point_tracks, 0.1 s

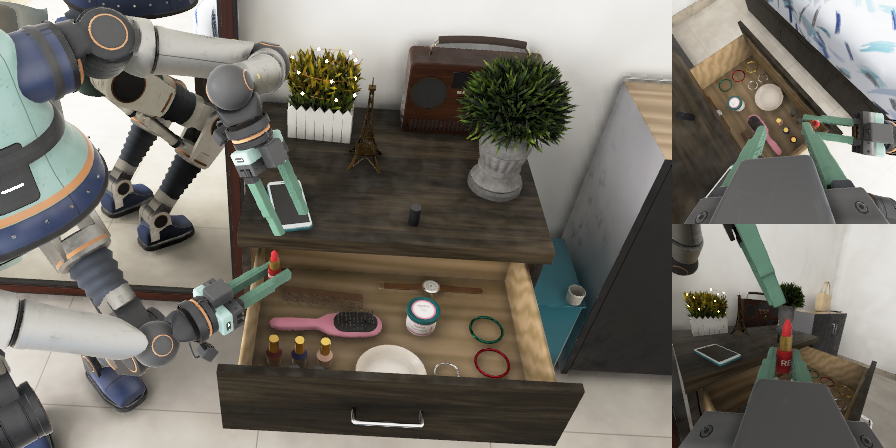R -95 78 1102, 74 -43 51, 67 54 -52, 20. L -75 -10 1083, 36 84 40, -58 54 -61, 52. Camera 1572, 5 -73 -68
0: (216.2, 306.4, 1.041)
1: (269.5, 263.3, 1.112)
2: (284.6, 277.1, 1.092)
10: (258.4, 150.8, 1.035)
11: (274.4, 228.6, 1.061)
12: (302.1, 204.9, 1.105)

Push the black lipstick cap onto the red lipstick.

0: (216.2, 306.1, 1.041)
1: (271.4, 264.8, 1.110)
2: (282.7, 275.2, 1.094)
10: (281.9, 141.9, 1.060)
11: (301.0, 217.1, 1.089)
12: (323.5, 192.7, 1.135)
